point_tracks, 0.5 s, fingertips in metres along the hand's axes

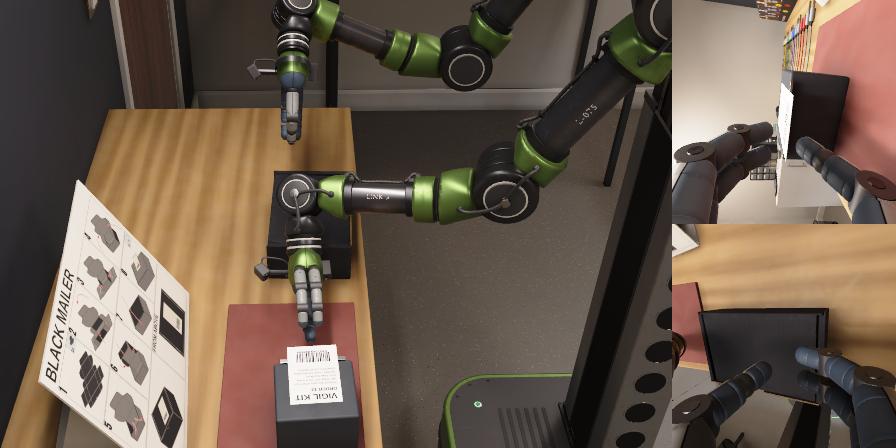R -84 -171 1654, -4 95 31, -6 -31 95, 20, tips 0 -19 145, 12 18 147, -12 18 147. L -41 160 1377, 9 70 -71, -2 71 70, 20, tips 0 19 146, 12 -18 147, -12 -18 147. Base. Camera 1974, 1 -78 -62
0: (291.9, 68.5, 1.617)
1: (290.6, 134.7, 1.635)
2: (290.3, 130.1, 1.674)
3 thumb: (0.000, -0.019, 0.145)
4 index: (0.012, 0.018, 0.147)
5 middle: (-0.012, 0.018, 0.147)
10: (304.5, 268.6, 1.462)
11: (309.2, 332.7, 1.390)
12: (309.2, 316.6, 1.363)
13 thumb: (0.000, 0.019, 0.146)
14 index: (0.012, -0.018, 0.147)
15 middle: (-0.012, -0.018, 0.147)
base: (0.000, 0.000, 0.000)

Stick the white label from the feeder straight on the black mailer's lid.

0: (291.6, 68.5, 1.618)
1: (290.0, 134.6, 1.636)
2: (289.9, 130.1, 1.674)
4 index: (0.012, 0.019, 0.146)
10: (304.8, 285.6, 1.438)
11: (309.5, 351.7, 1.367)
12: (309.5, 335.7, 1.339)
